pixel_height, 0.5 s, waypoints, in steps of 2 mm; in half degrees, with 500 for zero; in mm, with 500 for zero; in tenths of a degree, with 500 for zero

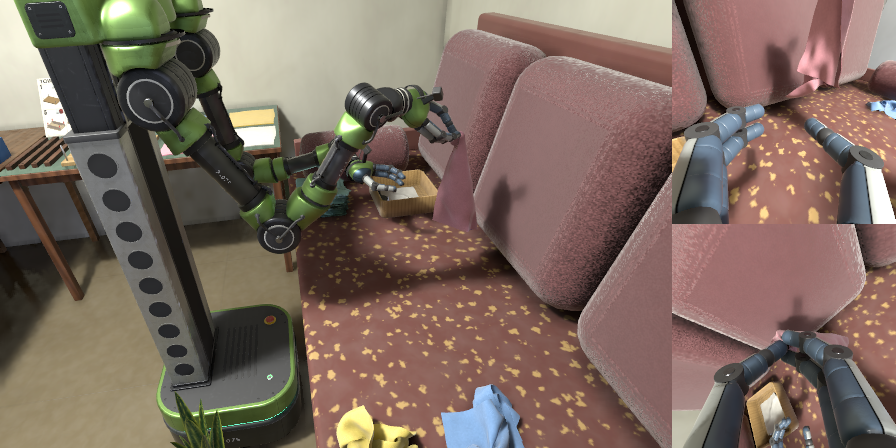R 250 345 894, 80 59 11, -27 52 -81, 0, tips 0 -5 145, 12 7 147, -12 2 147. L 149 562 1064, 86 18 -48, -49 0 -87, 44, tips 0 31 145, 12 -30 147, -12 -30 147. Base. Camera 1454, -3 55 84, 100 5 0

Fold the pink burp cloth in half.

R452129555522518510500t500525485i500478489m500480488 L393187448500485500501t500500500i500500500m500500500 B500500500
